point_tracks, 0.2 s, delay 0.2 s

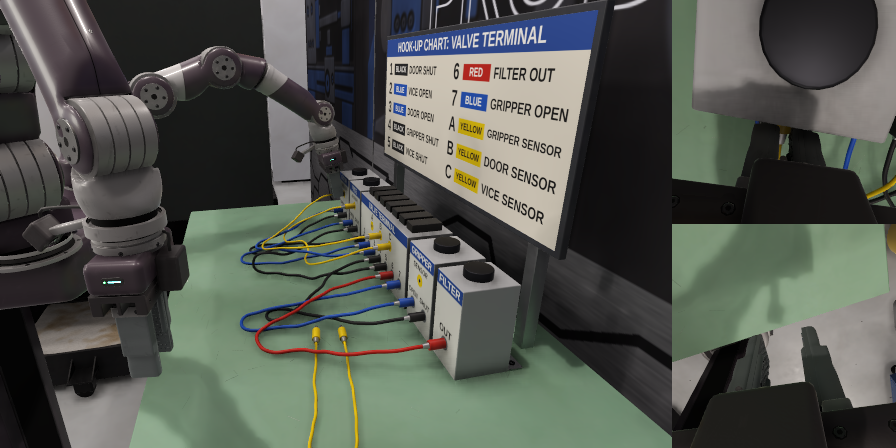R -192 133 450, 1 94 35, 7 35 -94, 30. L 3 -91 1225, 21 89 40, 24 35 -91, 13. Base. Camera 448, -1 -94 -35
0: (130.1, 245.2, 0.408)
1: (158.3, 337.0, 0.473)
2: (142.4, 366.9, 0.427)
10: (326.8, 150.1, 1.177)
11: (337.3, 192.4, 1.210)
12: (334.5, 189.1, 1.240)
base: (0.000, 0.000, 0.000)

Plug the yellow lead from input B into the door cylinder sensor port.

0: (131.7, 245.3, 0.408)
1: (159.6, 337.1, 0.474)
2: (143.8, 367.0, 0.427)
10: (326.7, 150.2, 1.176)
11: (338.0, 193.2, 1.203)
12: (334.1, 188.5, 1.245)
